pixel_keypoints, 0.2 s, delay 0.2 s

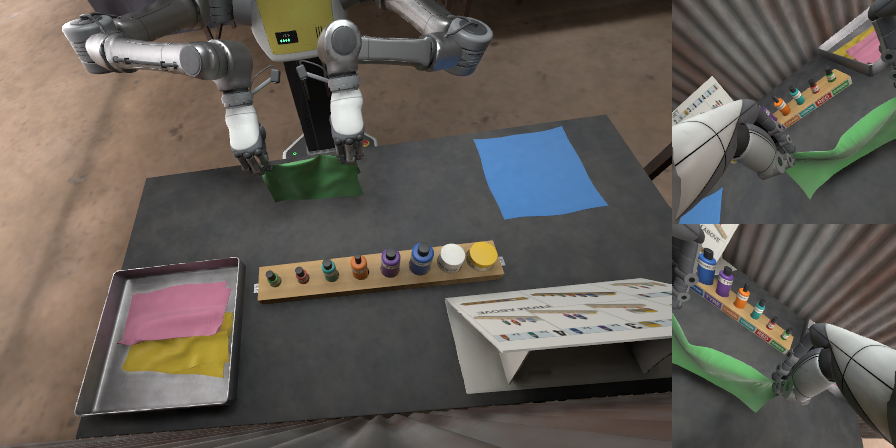R -169 -136 784, 12 51 85, 7 85 -52, 0, tips 16 37 134, 25 49 134, 7 52 135, -12 51 132. L 24 -158 769, 12 51 85, -7 -85 52, 0, tips 17 -40 133, 25 -55 135, 6 -56 135, -11 -51 131. Base. Camera 759, -12 -49 -86

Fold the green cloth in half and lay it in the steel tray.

R404338452424394459424404458t502518494i497493497m500496497r500501500 L502316451507377458508387457t501486495i498509496m499505498r500500500 B500500500
